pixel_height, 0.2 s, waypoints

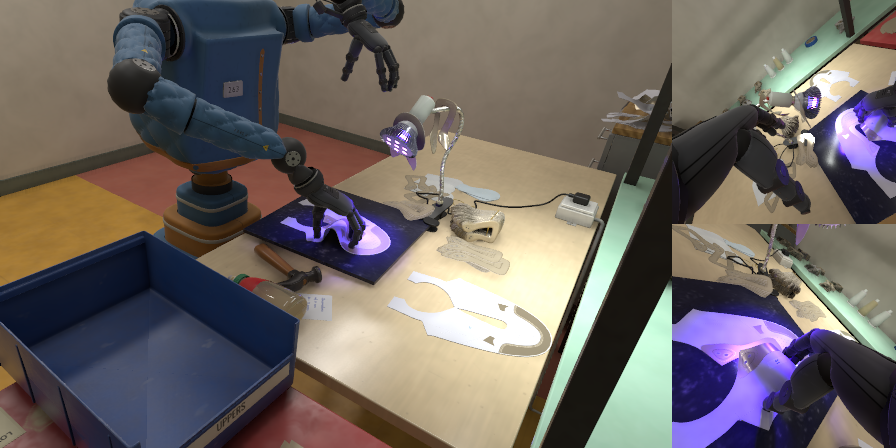R 40 529 938, 1 100 8, 100 -1 1, 63, tips 20 11 126, 27 89 127, 6 92 125, -16 87 123. L 93 236 1180, 0 100 0, -83 0 55, 96, tips 17 13 122, 29 -106 123, 6 -107 125, -18 -107 121. Camera 562, 4 47 88, 100 -9 0

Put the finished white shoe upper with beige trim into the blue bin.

R331236023500499501441t505536494i497475498m500475497r502473495 L365080325
